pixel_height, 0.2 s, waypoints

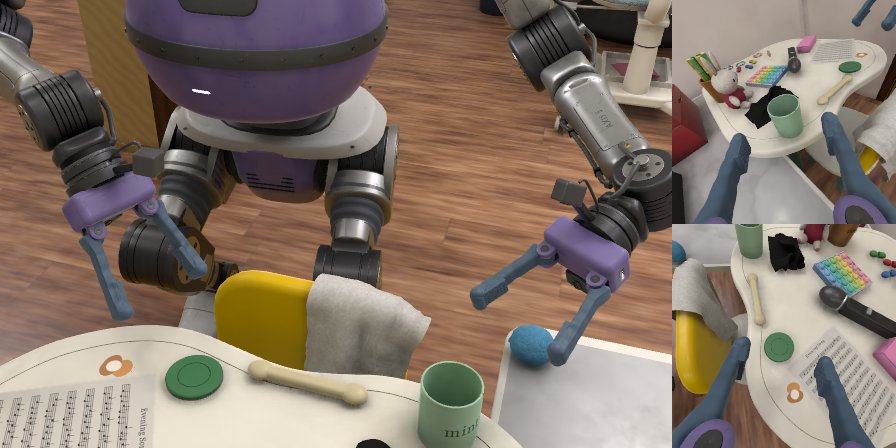R -189 503 603, 47 77 -44, -68 0 -73, 80. L 188 514 559, -73 41 -56, -61 0 80, 88. Camera 615, 0 57 82, 100 0 0

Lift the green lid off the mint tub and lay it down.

done
